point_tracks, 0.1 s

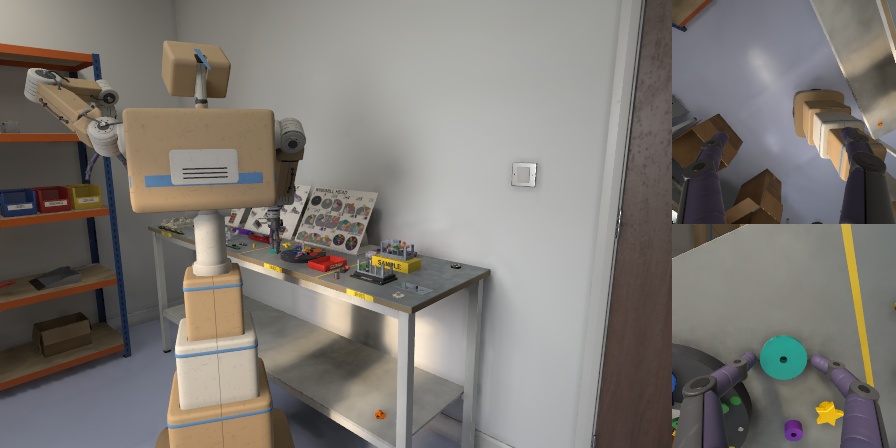R -281 112 1992, 1 98 19, -41 -17 90, 63, tips 0 -40 146, 0 40 146. L -843 -180 1618, 1 98 19, 96 -6 26, 126, tips 0 75 146, 0 -74 147. Base. Camera 501, -1 -98 -19
0: (273.0, 221.8, 1.969)
1: (276.5, 249.5, 1.955)
2: (271.4, 245.5, 2.029)
3: (0.000, -0.040, 0.146)
4: (0.000, 0.040, 0.146)
10: (105.5, 142.2, 1.596)
11: (130.3, 174.3, 1.637)
12: (87.2, 175.5, 1.599)
13: (0.000, 0.075, 0.146)
14: (0.000, -0.074, 0.147)
base: (0.000, 0.000, 0.000)

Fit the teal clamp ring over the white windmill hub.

0: (272.9, 222.6, 1.969)
1: (276.5, 250.3, 1.954)
2: (271.4, 246.2, 2.029)
10: (105.5, 142.2, 1.596)
11: (130.2, 174.3, 1.637)
12: (87.2, 175.4, 1.599)
